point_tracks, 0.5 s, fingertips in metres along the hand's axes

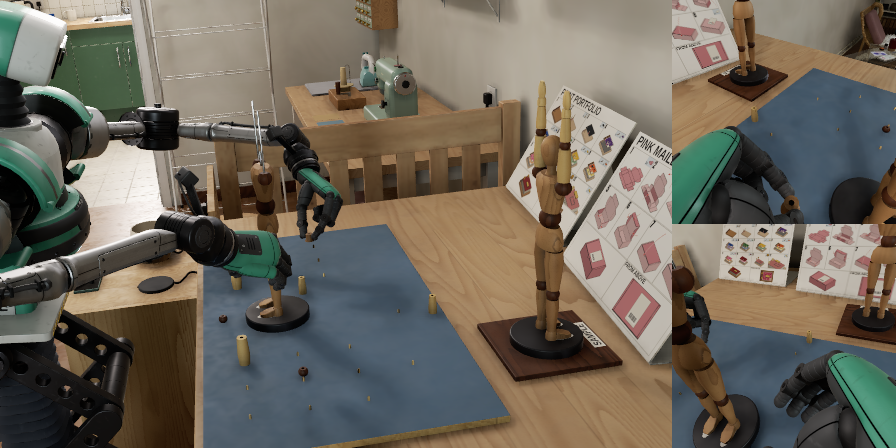R -133 72 1224, -13 47 87, 96 -17 23, 35, tips 15 21 125, 21 72 125, 4 72 126, -12 72 121, -28 75 109. L -50 17 1487, -24 95 -21, -87 -11 48, 3, tips 15 -33 124, 16 -58 125, 6 -44 70, -9 -40 62, -21 -40 55. Base. Camera 679, -7 -93 -36
0: (255.2, 233.4, 1.119)
1: (235.6, 270.9, 1.217)
2: (269.4, 264.6, 1.230)
3 thumb: (0.015, 0.021, 0.125)
4 index: (0.021, 0.072, 0.125)
5 middle: (0.004, 0.072, 0.126)
6 ring: (-0.012, 0.072, 0.121)
7 little: (-0.028, 0.075, 0.109)
10: (324.4, 174.2, 1.512)
11: (304.7, 230.8, 1.493)
12: (314.7, 232.2, 1.482)
13 thumb: (0.015, -0.033, 0.124)
14 index: (0.016, -0.058, 0.125)
15 middle: (0.006, -0.044, 0.070)
16 ring: (-0.009, -0.040, 0.062)
17 little: (-0.021, -0.040, 0.055)
base: (0.000, 0.000, 0.000)

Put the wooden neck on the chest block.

0: (239.4, 290.7, 1.137)
1: (220.3, 331.0, 1.226)
2: (253.5, 323.6, 1.242)
3 thumb: (0.015, 0.022, 0.125)
6 ring: (-0.012, 0.073, 0.121)
10: (318.9, 125.0, 1.424)
11: (290.4, 182.4, 1.419)
12: (297.5, 184.3, 1.405)
13 thumb: (0.017, -0.046, 0.120)
14 index: (0.018, -0.047, 0.122)
15 middle: (0.006, -0.044, 0.065)
16 ring: (-0.010, -0.041, 0.057)
17 little: (-0.021, -0.041, 0.052)
